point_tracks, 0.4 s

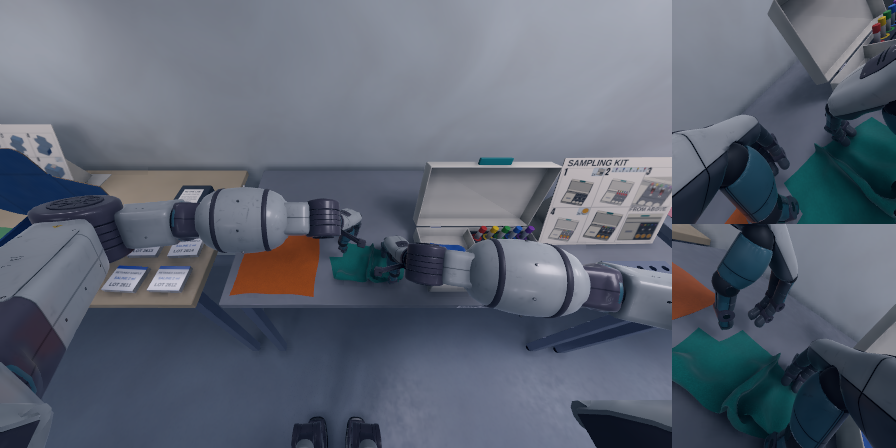R 173 138 734, 0 64 77, -1 -77 64, 72, tips 21 12 153, 30 104 155, 6 104 154. L 40 57 745, 0 64 77, -43 70 -58, 42, tips 21 -27 153, 30 -89 155, 6 -89 155. Base. Head 0 50. Camera 671, 0 -64 -77
0: (395.3, 244.5, 0.641)
1: (390.2, 278.2, 0.704)
2: (385.6, 253.1, 0.763)
3: (0.021, 0.012, 0.153)
4: (0.030, 0.104, 0.155)
5: (0.006, 0.104, 0.154)
10: (348.5, 216.3, 0.653)
11: (343.2, 247.3, 0.727)
12: (350.6, 233.5, 0.763)
13: (0.021, -0.027, 0.153)
14: (0.030, -0.089, 0.155)
15: (0.006, -0.089, 0.155)
base: (0.000, 0.000, 0.000)
head: (0.000, 0.873)

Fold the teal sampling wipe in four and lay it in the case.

0: (395.1, 243.4, 0.638)
1: (390.0, 277.6, 0.700)
2: (385.3, 252.4, 0.759)
3: (0.021, 0.013, 0.153)
5: (0.006, 0.105, 0.155)
10: (348.5, 216.1, 0.653)
11: (343.2, 247.1, 0.727)
12: (350.6, 233.3, 0.763)
head: (-0.002, 0.873)
